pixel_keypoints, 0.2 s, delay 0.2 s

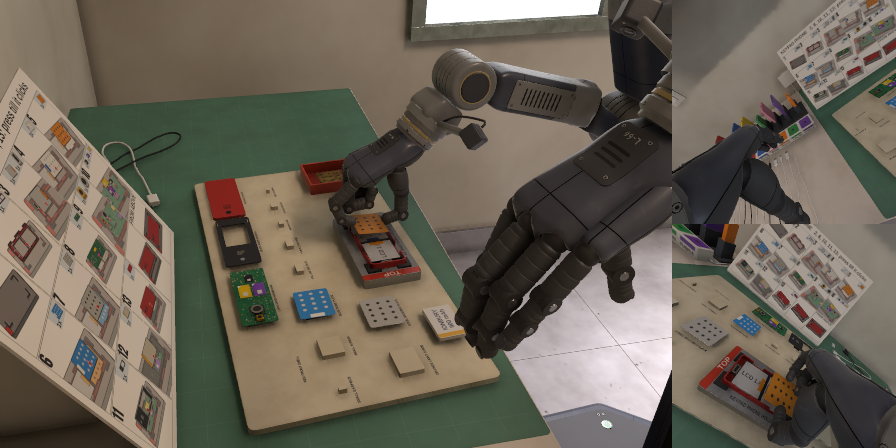R 44 4 941, -10 86 49, -95 6 -30, 23, tips 17 20 106, 16 73 108, 6 44 69, -10 41 61, -21 40 55. L 148 54 470, 0 84 55, 96 -15 23, 96, tips 15 12 123, 21 -106 124, 4 -106 125, -13 -107 122, -28 -104 102. Base. Camera 1350, 0 -84 -54

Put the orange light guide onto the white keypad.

R542392504542508504517510505t500501500i500497499m500500501r500499500l500500500 L744384500 B500500500
